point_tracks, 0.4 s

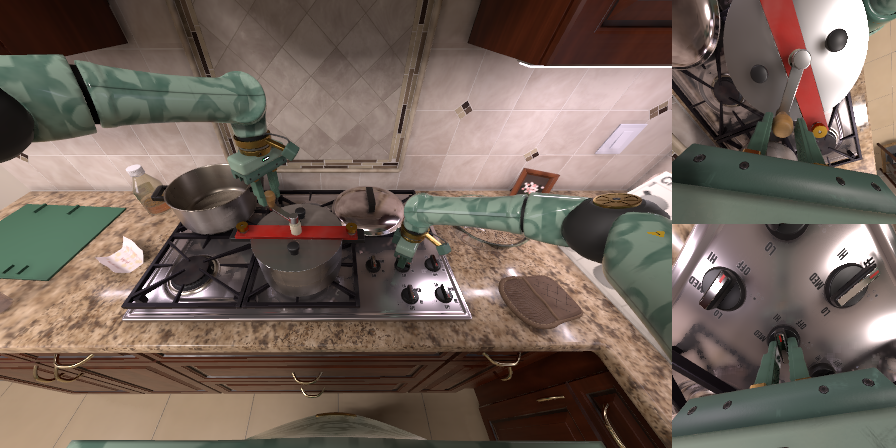R 203 114 680, 0 71 71, -51 60 -61, 13. L -162 -67 540, 1 70 71, -59 58 -57, 31. Base. Head 0 45. Camera 596, 0 -71 -71
0: (411.4, 233.8, 0.596)
1: (403.5, 256.7, 0.690)
2: (399.9, 264.3, 0.670)
10: (255.1, 148.4, 0.455)
11: (259.7, 200.8, 0.525)
12: (275.8, 190.0, 0.554)
base: (0.000, 0.000, 0.000)
head: (0.001, 0.785)

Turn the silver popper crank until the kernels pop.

0: (412.3, 233.2, 0.597)
1: (403.6, 257.6, 0.687)
2: (401.5, 262.2, 0.675)
10: (253.2, 149.5, 0.451)
11: (258.2, 202.5, 0.520)
12: (273.2, 191.2, 0.551)
